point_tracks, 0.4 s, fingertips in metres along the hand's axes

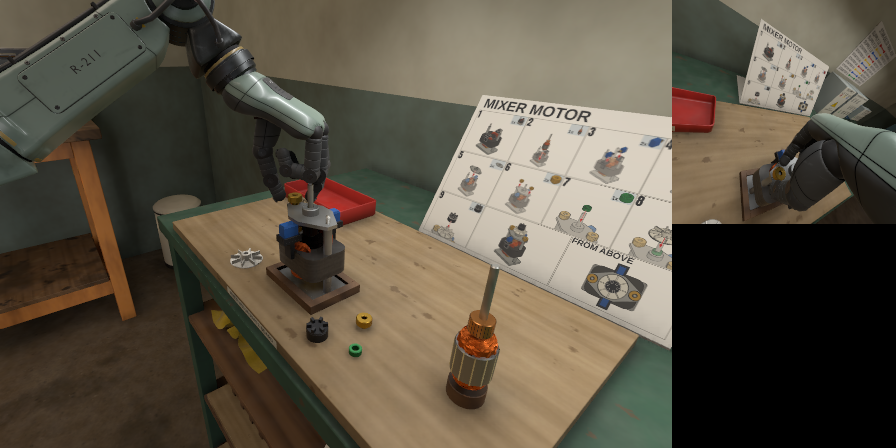R -60 -49 540, -2 90 44, 100 3 -3, 14, tips 20 33 149, 20 80 150, 8 52 89, -13 48 79. Camera 350, 2 -90 -43
0: (290.9, 103.7, 0.488)
1: (282.4, 189.1, 0.541)
2: (305.5, 189.8, 0.540)
3 thumb: (0.020, 0.033, 0.149)
4 index: (0.020, 0.080, 0.150)
5 middle: (0.008, 0.052, 0.089)
6 ring: (-0.013, 0.048, 0.079)

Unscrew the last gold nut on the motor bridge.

0: (291.0, 105.2, 0.488)
1: (285.0, 190.5, 0.541)
2: (302.8, 191.1, 0.540)
3 thumb: (0.020, 0.038, 0.149)
4 index: (0.022, 0.073, 0.151)
6 ring: (-0.014, 0.048, 0.079)
